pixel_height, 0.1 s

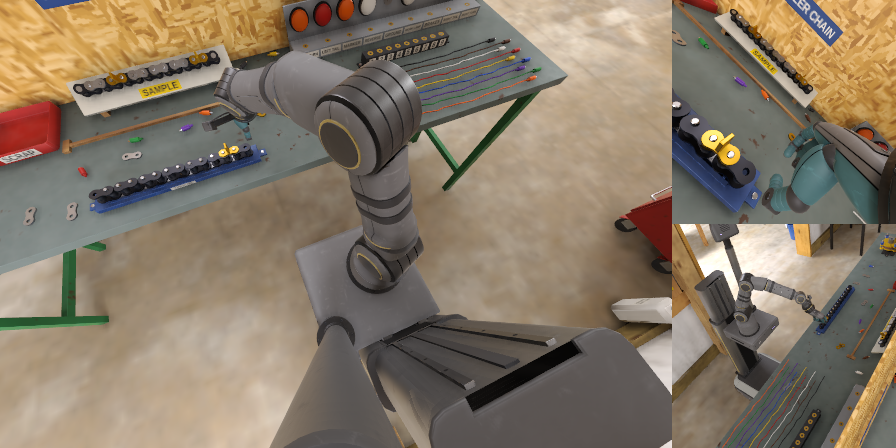R -249 486 465, -7 100 -3, -38 0 92, 16, tips 14 19 90, 14 59 92, 5 37 60. Base. Camera 577, 0 93 36, 100 0 0

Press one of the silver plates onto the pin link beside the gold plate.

R274120092500504498501t500500500i500500500m500500502 B500500500
